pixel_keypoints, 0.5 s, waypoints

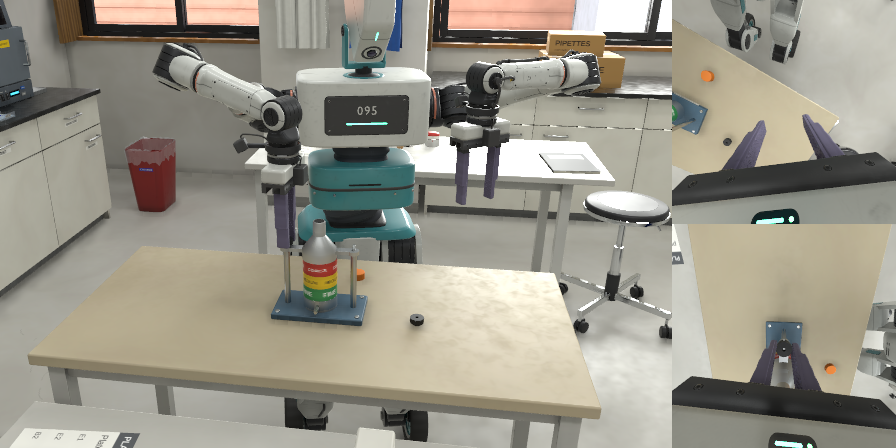R -102 30 1331, 0 93 38, 26 -37 89, 27. L 310 -64 1449, 0 93 38, 87 -19 45, 69. Base. Camera 693, 0 -93 -38

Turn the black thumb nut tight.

R448437500445529495454512505 L641378500
